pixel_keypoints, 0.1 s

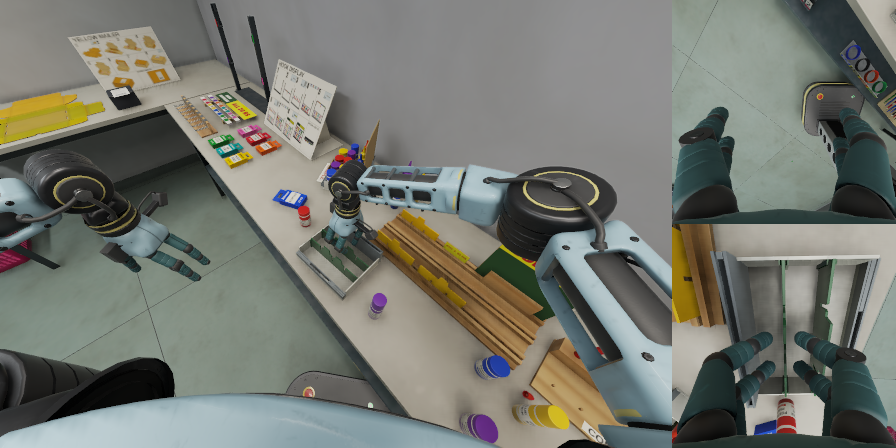R 25 51 631, -1 62 78, -71 55 -45, 22, tips 19 -19 131, 19 19 131, -19 18 131, -19 -18 131. L -346 83 465, 0 62 78, 99 12 -9, 112, tips 19 66 131, 19 -66 131, -19 -66 131, -19 66 131. Base. Camera 596, 0 -62 -78

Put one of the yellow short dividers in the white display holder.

R529469469530507476518522470t500498500i500505500m500504500r500495500 L292505499363564499305552499 B500500500
